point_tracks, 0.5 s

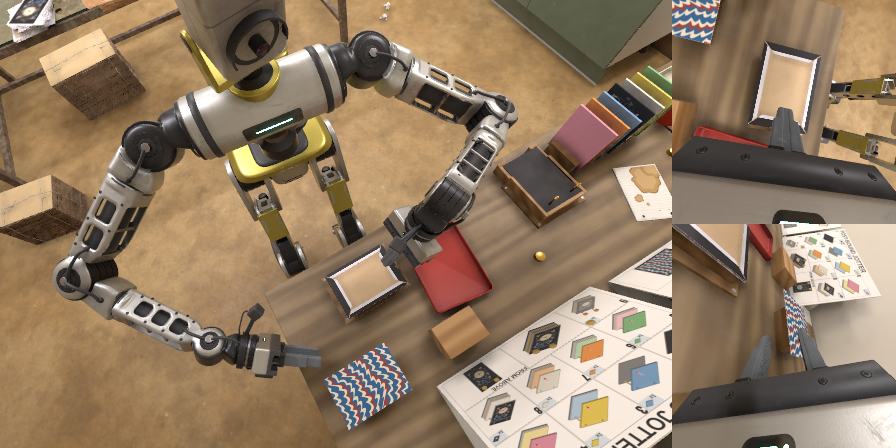R -46 277 688, 97 17 16, 17 -4 -98, 38. L 113 78 718, -36 57 74, -49 -79 37, 0. Base. Camera 806, -8 -37 -92
0: (254.5, 350.2, 0.668)
1: (311.5, 351.8, 0.717)
2: (314.5, 361.7, 0.660)
10: (417.4, 228.1, 0.629)
11: (384.8, 255.0, 0.722)
12: (389.9, 262.7, 0.715)
base: (0.000, 0.000, 0.000)

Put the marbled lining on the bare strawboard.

0: (243.1, 371.1, 0.683)
1: (302.5, 374.6, 0.706)
2: (299.3, 379.1, 0.650)
10: (417.4, 228.2, 0.630)
11: (384.8, 255.1, 0.723)
12: (389.9, 262.7, 0.715)
